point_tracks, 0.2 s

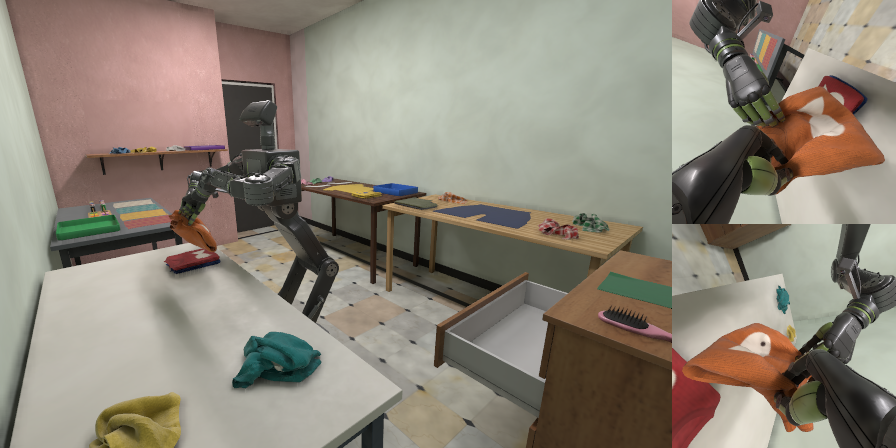R -651 -22 1430, -41 88 -24, 66 11 -74, 2, tips 17 43 122, 21 62 126, 4 59 126, -13 53 122, -28 54 109. L -590 -7 1324, -33 94 -7, 64 17 -75, 0, tips 15 -45 123, 15 -63 125, 7 -45 63, -10 -43 56, -22 -42 51. Base. Camera 1370, -2 -96 -27
0: (200.2, 194.3, 1.459)
1: (185.6, 217.6, 1.439)
2: (187.2, 218.1, 1.422)
3: (0.017, 0.043, 0.122)
4: (0.021, 0.062, 0.126)
5: (0.004, 0.059, 0.126)
6: (-0.013, 0.053, 0.122)
7: (-0.028, 0.054, 0.109)
10: (200.0, 193.5, 1.333)
11: (190.1, 221.6, 1.317)
12: (188.6, 220.8, 1.332)
13: (0.015, -0.045, 0.123)
14: (0.015, -0.063, 0.125)
15: (0.007, -0.045, 0.063)
16: (-0.010, -0.043, 0.056)
17: (-0.022, -0.042, 0.051)
base: (0.000, 0.000, 0.000)

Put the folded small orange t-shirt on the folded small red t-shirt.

0: (200.2, 194.3, 1.459)
1: (185.6, 217.7, 1.438)
2: (187.1, 218.1, 1.423)
3: (0.017, 0.053, 0.118)
4: (0.020, 0.049, 0.122)
5: (0.004, 0.052, 0.122)
10: (200.0, 193.6, 1.333)
11: (190.1, 221.6, 1.317)
12: (188.6, 220.8, 1.332)
13: (0.020, -0.079, 0.103)
14: (0.023, -0.027, 0.106)
16: (-0.010, -0.044, 0.056)
17: (-0.021, -0.041, 0.051)
base: (-0.016, -0.050, -0.001)
